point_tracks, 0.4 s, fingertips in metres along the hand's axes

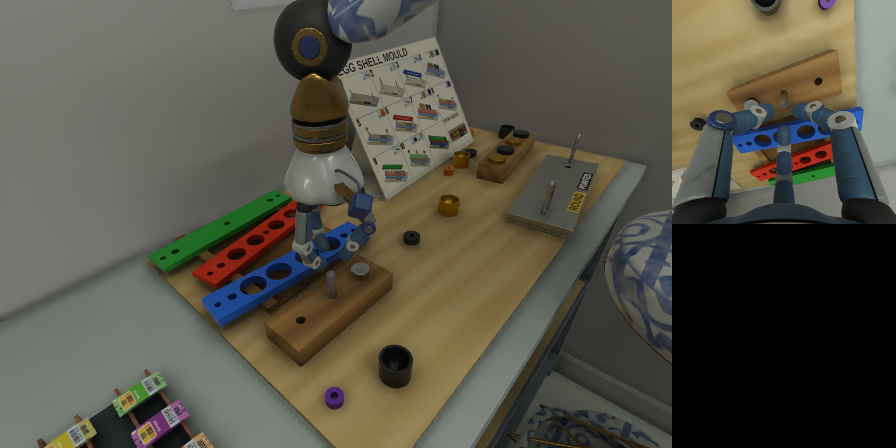R -9 36 496, 5 83 55, -100 0 9, 25, tips 0 -21 146, 17 10 147, -17 10 147. Base. Camera 425, -5 -83 -55
0: (321.8, 166.8, 0.430)
1: (344.9, 250.3, 0.494)
2: (311.2, 250.0, 0.498)
3 thumb: (0.000, -0.021, 0.146)
4 index: (0.017, 0.010, 0.147)
5 middle: (-0.017, 0.010, 0.147)
base: (0.000, 0.000, 0.000)

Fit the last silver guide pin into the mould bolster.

0: (322.8, 180.2, 0.440)
1: (345.2, 260.3, 0.504)
2: (312.2, 260.0, 0.508)
4 index: (0.017, 0.011, 0.147)
5 middle: (-0.018, 0.010, 0.147)
